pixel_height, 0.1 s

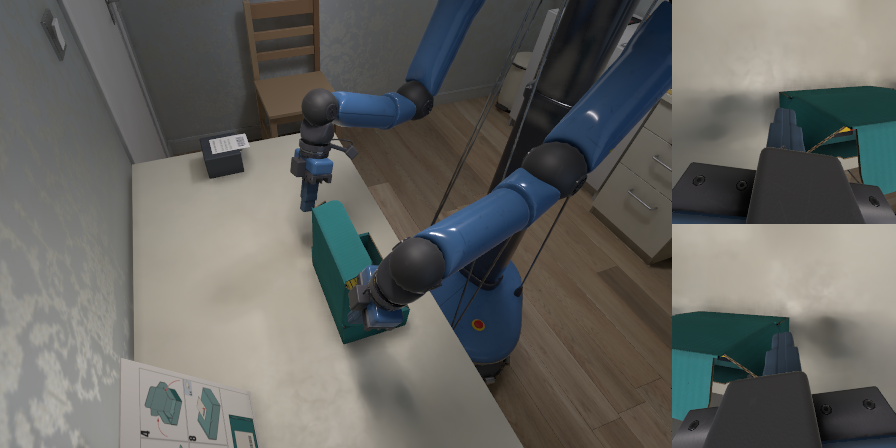R -57 649 663, -13 93 -33, -51 22 83, 0. L 47 650 375, -31 93 18, -11 -22 97, 0. Base. Camera 825, 1 73 68, 100 -1 0

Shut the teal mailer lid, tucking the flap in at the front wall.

R308206177500500500500 L356313176500500500500 B500500500
